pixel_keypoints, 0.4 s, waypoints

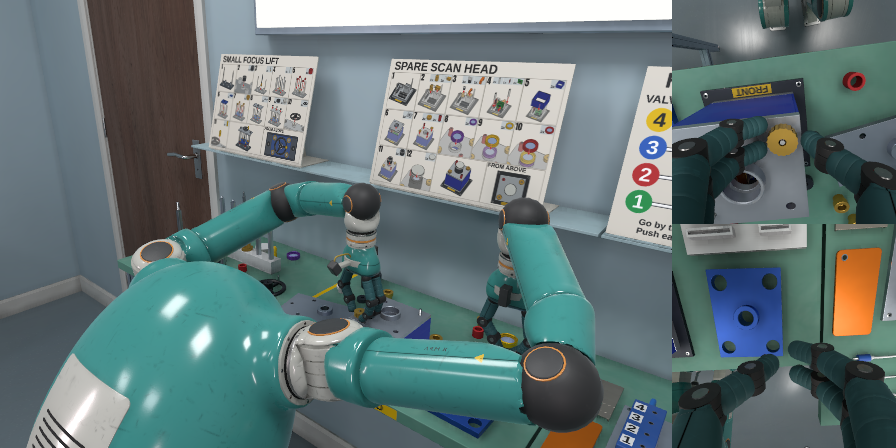R 293 214 865, 0 94 35, 76 23 -61, 7, tips 0 -13 146, 12 12 147, -12 12 147. L 49 177 1042, 0 94 34, -64 -27 72, 27, tips 0 23 145, 12 -22 147, -12 -21 146. Base. Camera 651, 0 -94 -34

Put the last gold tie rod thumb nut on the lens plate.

R676591500659678502677689498t500501500i500499500m500500500 L517529493507602494526615492t500500500i500500500m500500500
